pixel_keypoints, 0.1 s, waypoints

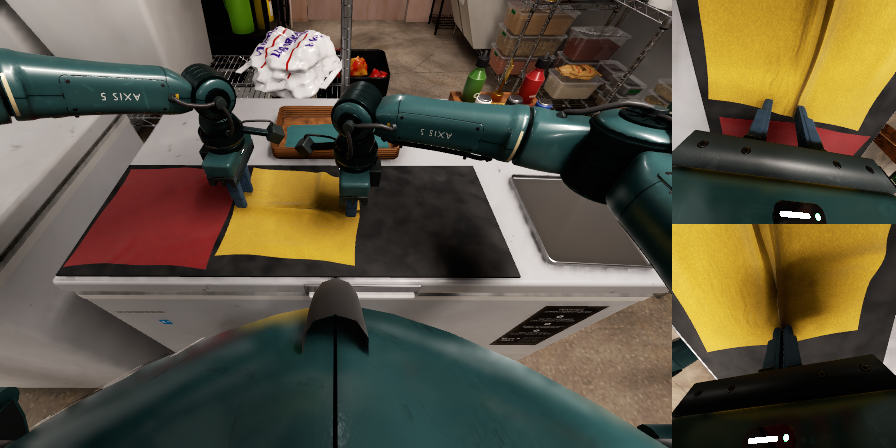R 30 -30 566, 0 61 79, 3 -79 61, 2. L -185 -60 578, 0 62 78, -9 78 -62, 32. Base. Head 0 52. Camera 1287, 0 -61 -79

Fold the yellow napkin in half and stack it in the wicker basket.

R517407506514482507514474501 L393385523406471520413445519 B501500500 E504499
